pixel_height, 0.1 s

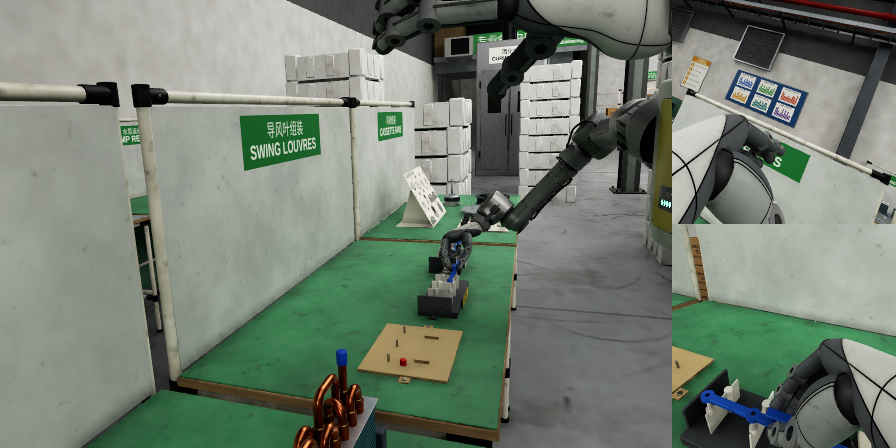R 332 447 1435, -20 86 -47, -95 -6 29, 8, tips 16 38 134, 25 62 135, 7 60 135, -11 46 60. L 96 -51 429, -54 33 77, 82 40 40, 104, tips 9 10 133, 25 -112 135, 6 -113 135, -11 -113 131. Base. Camera 557, -1 21 98, 100 5 0

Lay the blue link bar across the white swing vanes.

R453265108500499501492t498512496i499495498m499493496r500499501 L449047608500500500500 B500500500
